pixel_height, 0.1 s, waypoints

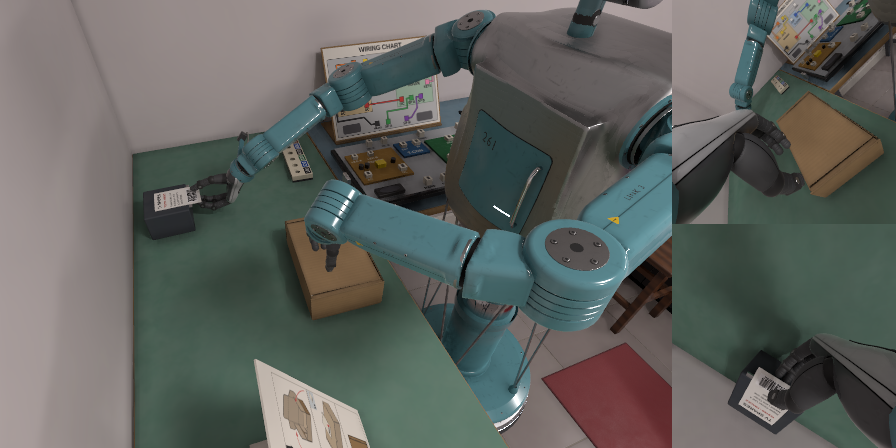R -357 651 831, -99 13 -10, 13 99 5, 20, tips 15 30 124, 21 65 125, 4 64 126. L -13 545 514, 0 100 0, 30 0 -95, 41, tips 15 -19 124, 21 -75 126, 4 -75 125. Base. Camera 728, 1 67 74, 100 -1 0

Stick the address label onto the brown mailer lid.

R198192077500500499485t500508500i500492500m500490500 L324253183500499500500t500500500i500500500m500500500 B500500500
